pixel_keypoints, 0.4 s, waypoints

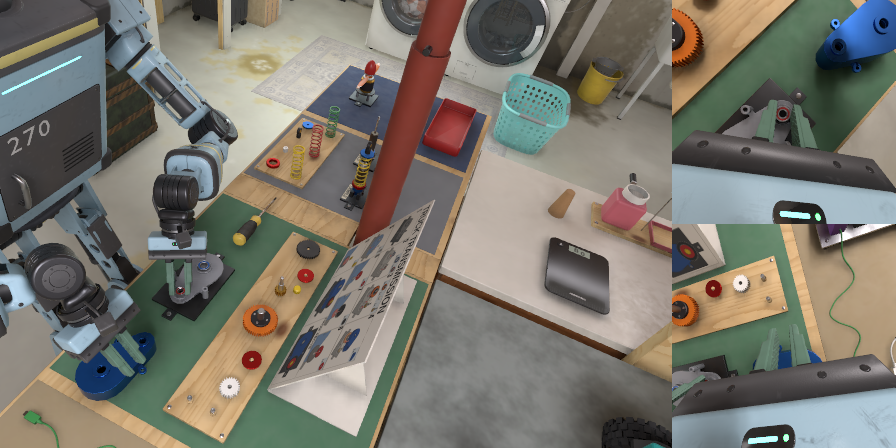R -346 235 770, 31 80 51, -44 60 -67, 16. L -331 136 965, -6 96 26, -98 0 -22, 20. Base. Camera 884, 16 -68 -71

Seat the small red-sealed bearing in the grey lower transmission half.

R255631500 L342515502330596500358595504 B500500500
